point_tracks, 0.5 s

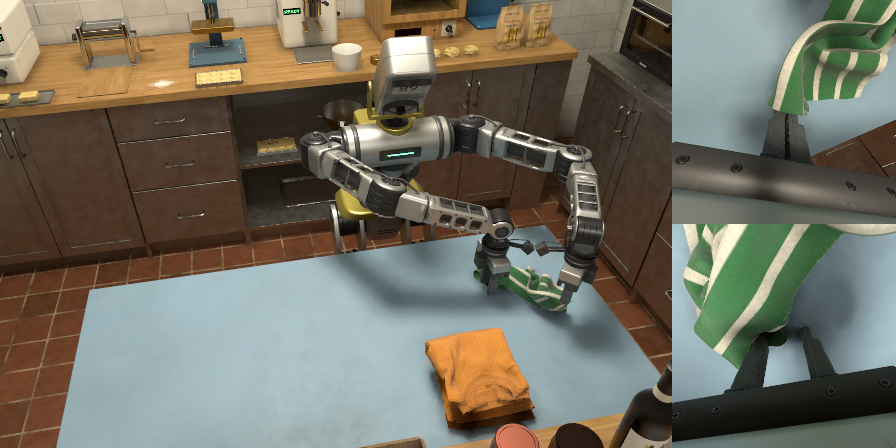R 409 163 1551, 3 79 62, 18 60 -78, 38. L 564 179 1410, 2 78 62, 56 -52 64, 2. Base. Camera 1932, -2 -79 -62
0: (493.3, 250.0, 1.477)
1: (482.9, 276.4, 1.574)
2: (491.2, 291.2, 1.529)
10: (577.1, 259.5, 1.336)
11: (566.9, 293.3, 1.417)
12: (564.1, 298.8, 1.403)
base: (0.000, 0.000, 0.000)

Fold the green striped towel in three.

0: (493.1, 251.1, 1.478)
1: (484.0, 279.7, 1.568)
2: (489.6, 289.7, 1.538)
10: (577.2, 259.7, 1.336)
11: (566.9, 293.7, 1.417)
12: (564.3, 298.8, 1.404)
